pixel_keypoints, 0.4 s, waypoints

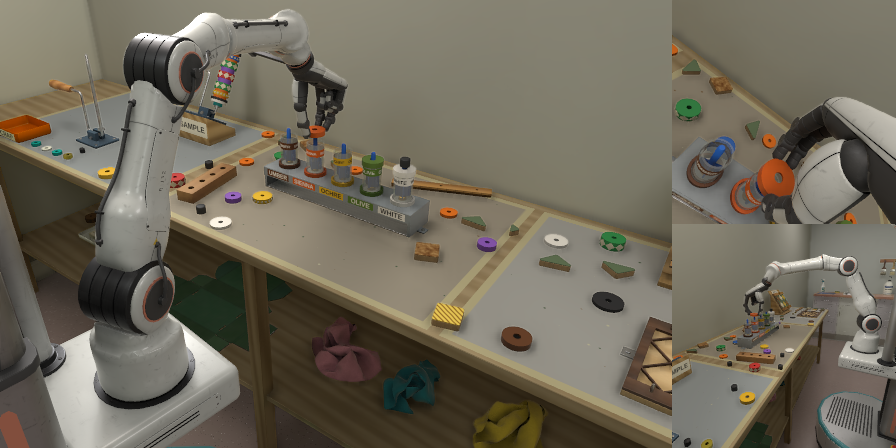R -54 -251 1472, 0 86 50, 57 -41 71, 46, tips 21 32 177, 34 99 178, 9 99 178, -14 60 80, -31 59 72. Base. Camera 1518, 1 -86 -50

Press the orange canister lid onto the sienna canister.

R478285499472358503484350496t502518497i499491498m500493498r500500500l501500501 B500500500
